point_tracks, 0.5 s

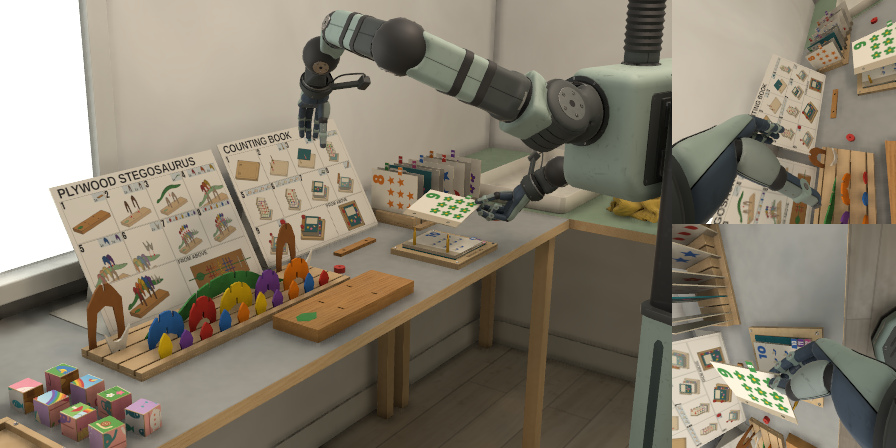R 338 -47 2110, -99 -4 14, 3 87 49, 0, tips 13 34 104, 21 44 106, 5 44 105, -9 36 47. L -36 -172 1807, 0 96 29, 22 28 -93, 81, tips 13 10 103, 18 -89 104, 3 -89 105, -11 -90 102. Base. Camera 694, 0 -96 -30
0: (530.6, 205.0, 2.093)
1: (478.8, 199.3, 2.105)
2: (478.4, 206.8, 2.115)
3: (0.013, 0.034, 0.104)
4: (0.021, 0.044, 0.106)
5: (0.005, 0.044, 0.105)
6: (-0.009, 0.036, 0.047)
10: (316.6, 77.6, 1.772)
11: (322.1, 142.3, 1.760)
12: (312.0, 132.7, 1.854)
13: (0.013, 0.010, 0.103)
14: (0.018, -0.089, 0.104)
15: (0.003, -0.089, 0.105)
16: (-0.011, -0.090, 0.102)
base: (0.000, 0.000, 0.000)

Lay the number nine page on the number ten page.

0: (531.6, 211.9, 2.090)
1: (479.9, 204.8, 2.100)
2: (479.3, 212.4, 2.109)
3: (0.015, 0.051, 0.097)
4: (0.018, 0.035, 0.101)
5: (0.004, 0.037, 0.101)
10: (316.4, 77.7, 1.772)
11: (321.9, 142.4, 1.760)
12: (311.8, 132.8, 1.854)
